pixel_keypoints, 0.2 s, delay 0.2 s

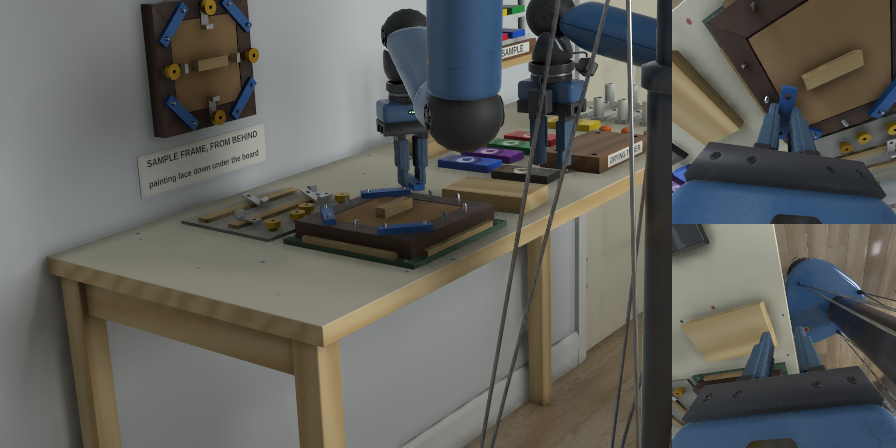R 340 -104 1764, 6 96 28, 77 14 -63, 32. L 119 -74 1757, 5 96 29, -97 11 -21, 17. Base. Camera 500, -6 -96 -28

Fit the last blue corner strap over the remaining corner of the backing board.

R713287500 L617323468612440469625438466 B500500500
